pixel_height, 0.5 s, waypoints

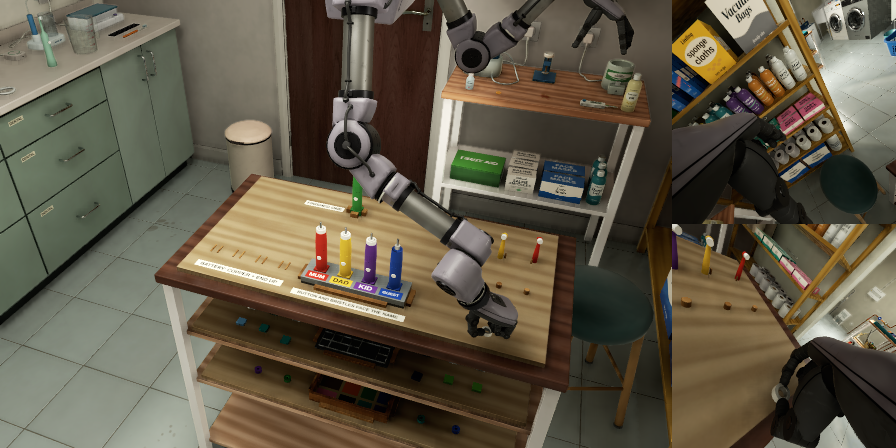R 328 909 875, 0 100 -1, 98 0 20, 8, tips 15 28 108, 22 59 110, 5 44 63, -12 41 57, -27 39 52. L 684 491 1490, 0 100 0, -94 0 34, 96, tips 15 12 123, 26 -105 124, 5 -106 125, -16 -106 122, -40 -102 103. Base. Camera 953, 0 58 82, 100 0 0

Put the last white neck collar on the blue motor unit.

R452290110500465500492t502508497i499493496m500501500r500502499l500501499 L599045461 B500500500
